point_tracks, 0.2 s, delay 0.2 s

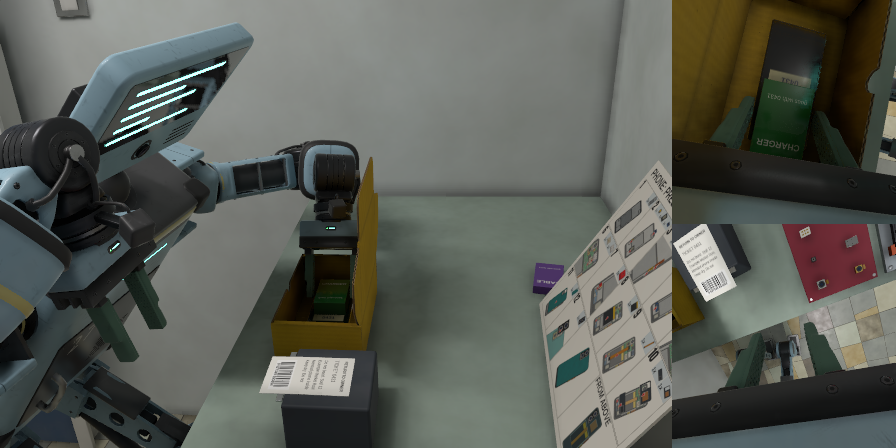R -210 118 657, 29 87 41, -31 48 -82, 44. L -7 116 1062, -2 99 -13, -99 0 14, 64. Base. Camera 577, -6 -91 -41
0: (88.9, 236.8, 0.608)
1: (155.6, 314.6, 0.683)
2: (121.5, 352.5, 0.630)
10: (332.1, 221.4, 1.078)
11: (307.2, 289.6, 1.068)
12: (355.1, 290.1, 1.056)
base: (0.000, 0.000, 0.000)

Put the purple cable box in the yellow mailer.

0: (88.9, 236.9, 0.608)
1: (155.6, 314.7, 0.683)
2: (121.5, 352.5, 0.630)
10: (329.3, 200.6, 1.059)
11: (304.2, 269.9, 1.053)
12: (352.7, 270.3, 1.041)
